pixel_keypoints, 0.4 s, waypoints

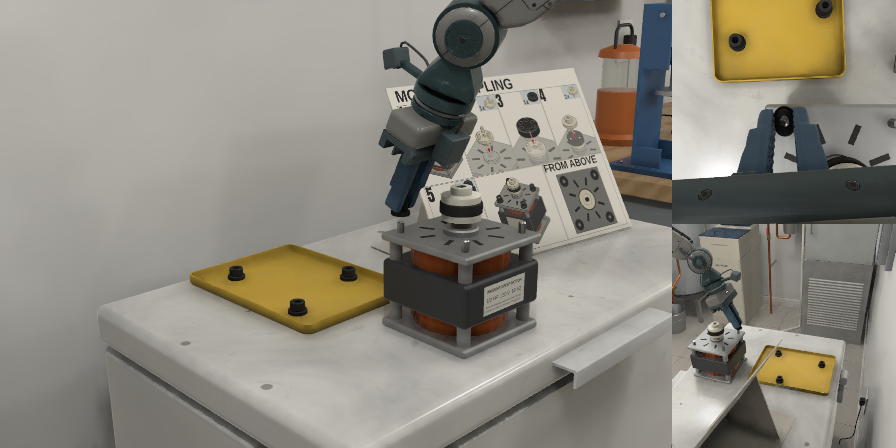R 81 -32 989, -28 78 55, 70 -22 67, 14. Camera 423, -2 -96 -29

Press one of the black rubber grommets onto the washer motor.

R599341498556471500573463497
